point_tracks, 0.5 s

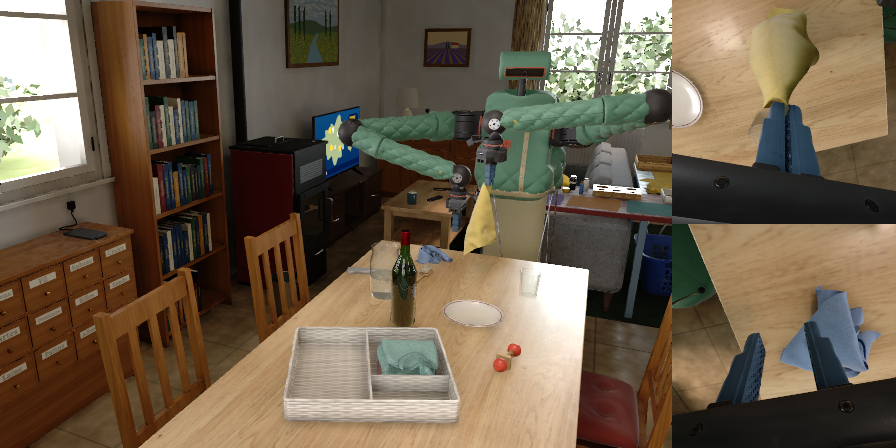R 483 12 2244, 0 96 29, -42 27 -87, 36. L 545 -150 1989, 0 95 30, 82 -17 55, 2. Base. Camera 811, 0 -95 -30
0: (457.4, 197.0, 2.209)
1: (457.2, 224.2, 2.268)
2: (453.9, 228.0, 2.220)
10: (491.3, 147.2, 1.953)
11: (490.5, 180.5, 1.995)
12: (486.4, 181.3, 1.983)
base: (0.000, 0.000, 0.000)

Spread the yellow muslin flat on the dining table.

10: (491.7, 147.4, 1.953)
11: (490.8, 180.6, 1.994)
12: (487.0, 181.4, 1.983)
